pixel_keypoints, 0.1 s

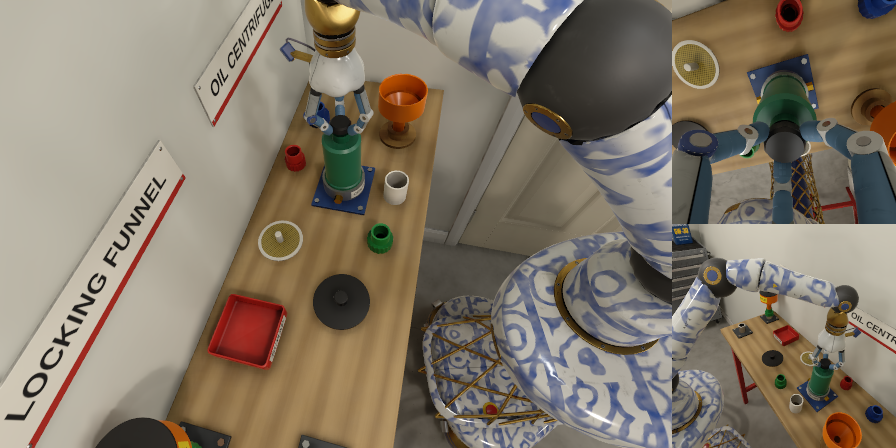R 7 -183 647, 6 51 86, 86 -46 21, 33, tips 0 -24 145, 21 13 145, -22 11 146. Base. Camera 665, -6 -50 -86

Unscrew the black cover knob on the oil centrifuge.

R498260501497358498507339504t500515493i478486488m525489487 B500500500
